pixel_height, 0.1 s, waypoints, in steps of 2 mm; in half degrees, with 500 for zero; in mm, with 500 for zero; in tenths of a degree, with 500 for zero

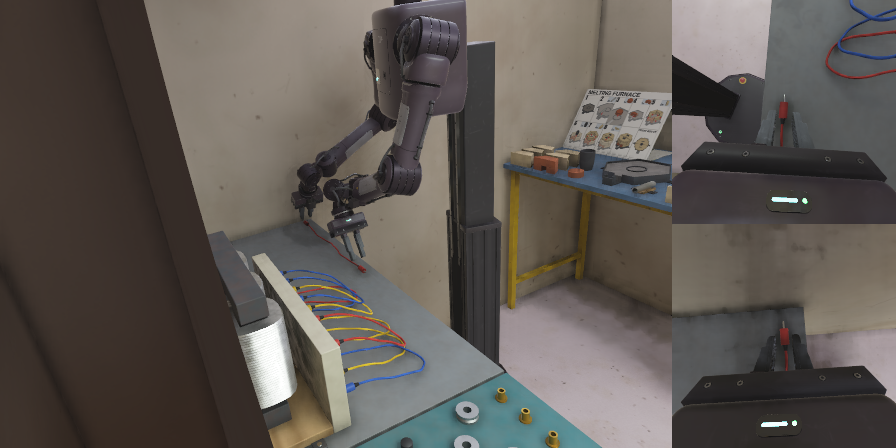R -193 616 1610, -21 87 45, 90 0 43, 22. L -12 617 1222, 21 87 -45, -91 0 -42, 22. Base. Camera 1485, -5 38 92, 99 12 0

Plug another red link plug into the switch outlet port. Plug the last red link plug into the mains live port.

R305216428500499500500 L357258428500500500500 B499501500
